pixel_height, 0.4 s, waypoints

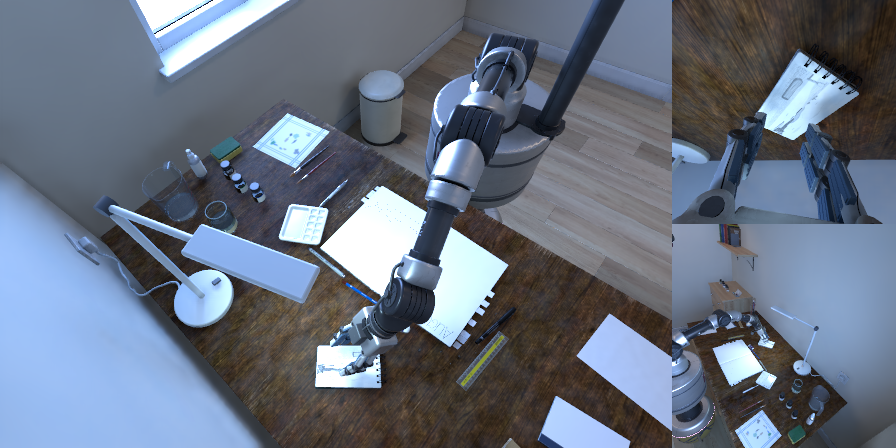R -58 872 203, -50 85 -16, 31 0 -95, 56. Camera 948, -8 84 54, 100 10 0

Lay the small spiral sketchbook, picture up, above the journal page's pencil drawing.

R342358041499500501494
